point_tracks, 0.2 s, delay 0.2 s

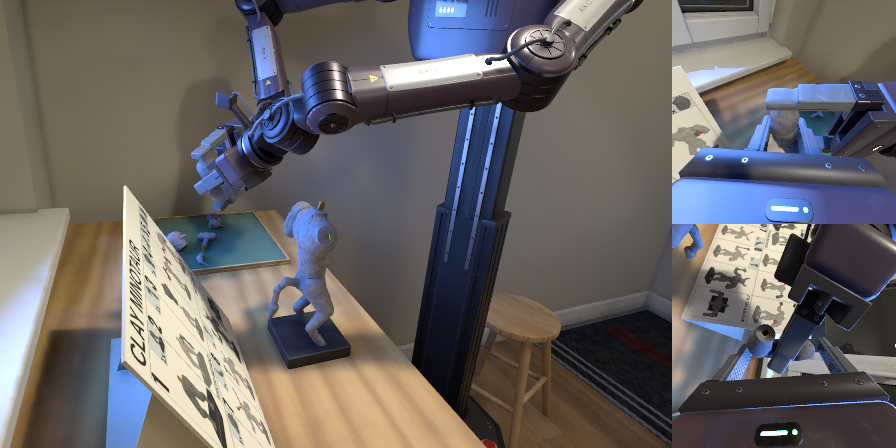R -213 -74 765, -42 61 -67, -14 -77 -62, 96. L -214 -73 768, -73 32 61, 42 -50 76, 34. Base. Camera 474, 8 -93 -36
0: (248.4, 144.5, 0.845)
1: (220.1, 206.4, 0.801)
2: (198.8, 149.6, 0.729)
10: (253.1, 151.4, 0.694)
11: (219.8, 173.8, 0.788)
12: (199.8, 187.5, 0.747)
base: (0.000, 0.000, 0.000)

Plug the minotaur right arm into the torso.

0: (254.7, 138.5, 0.860)
1: (227.2, 199.1, 0.815)
2: (206.9, 142.8, 0.743)
10: (253.1, 151.3, 0.694)
11: (213.7, 177.8, 0.775)
12: (206.3, 182.9, 0.760)
